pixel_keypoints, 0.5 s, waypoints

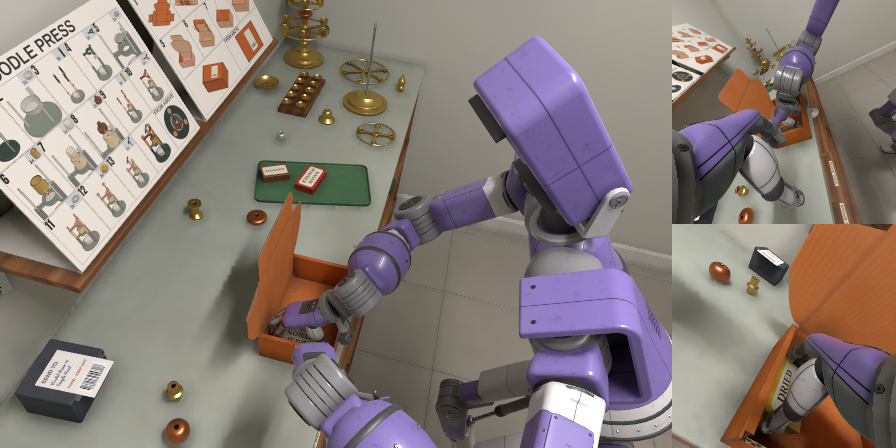R -78 256 1134, -7 71 70, -97 -22 12, 86, tips 17 -2 125, 20 100 126, 4 98 125, -13 97 122. L -27 271 858, -8 71 69, 9 70 -71, 75, tips 15 -2 124, 21 -92 125, 4 -91 125, -13 -92 122. Base. Camera 1000, 8 -71 -69

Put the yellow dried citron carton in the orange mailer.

R464630504488689503438670504t500497500i500504499m500504500r500503500 L488688500484792497480708501t500500500i500500500m500500500r500500500 B500500500
